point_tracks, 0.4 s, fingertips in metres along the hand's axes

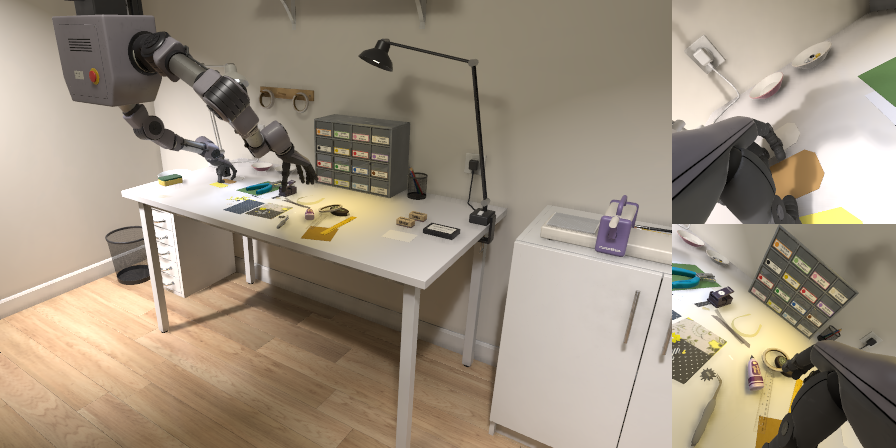R -144 -138 1731, 1 93 37, 58 -30 75, 96, tips 15 -12 123, 26 105 124, 5 106 125, -16 106 122, -40 102 103. L -518 -200 2351, 6 94 35, -42 34 -84, 26, tips 16 -18 108, 23 -75 109, 5 -43 71, -11 -41 63, -27 -38 57. Base. Camera 675, -1 -93 -37
0: (292.6, 150.1, 1.687)
1: (283.0, 187.8, 1.687)
2: (304.3, 179.8, 1.775)
3 thumb: (0.015, -0.012, 0.123)
4 index: (0.026, 0.105, 0.124)
5 middle: (0.005, 0.106, 0.125)
6 ring: (-0.016, 0.106, 0.122)
7 little: (-0.040, 0.102, 0.103)
10: (222.7, 156.2, 2.309)
11: (223.3, 182.3, 2.332)
12: (229.1, 179.7, 2.370)
13 thumb: (0.016, -0.018, 0.108)
14 index: (0.023, -0.075, 0.109)
15 middle: (0.005, -0.043, 0.071)
16 ring: (-0.011, -0.041, 0.063)
17 little: (-0.027, -0.038, 0.057)
base: (0.000, 0.000, 0.000)

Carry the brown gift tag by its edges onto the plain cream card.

0: (292.5, 150.1, 1.686)
1: (282.9, 187.9, 1.687)
2: (304.2, 179.8, 1.774)
10: (222.2, 154.2, 2.303)
11: (223.0, 180.2, 2.327)
12: (228.4, 177.8, 2.363)
13 thumb: (0.016, -0.020, 0.108)
14 index: (0.023, -0.072, 0.109)
15 middle: (0.005, -0.043, 0.070)
16 ring: (-0.011, -0.041, 0.062)
17 little: (-0.027, -0.038, 0.056)
